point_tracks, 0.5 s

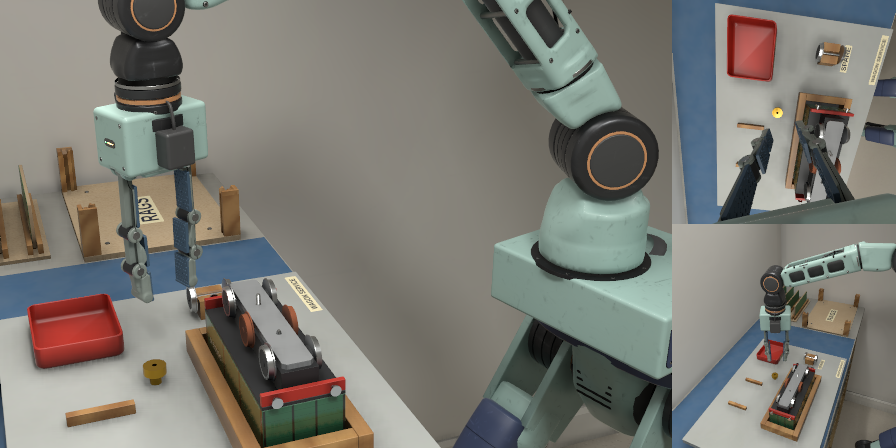R -182 51 985, 1 93 37, 73 -26 64, 42. Base. Camera 568, 0 -93 -37
0: (153.6, 163.1, 0.941)
1: (137.4, 280.2, 0.966)
2: (187.0, 263.0, 1.005)
base: (0.000, 0.000, 0.000)

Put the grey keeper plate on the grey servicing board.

0: (239.7, 148.0, 0.932)
1: (216.2, 263.2, 0.966)
2: (274.3, 252.4, 0.989)
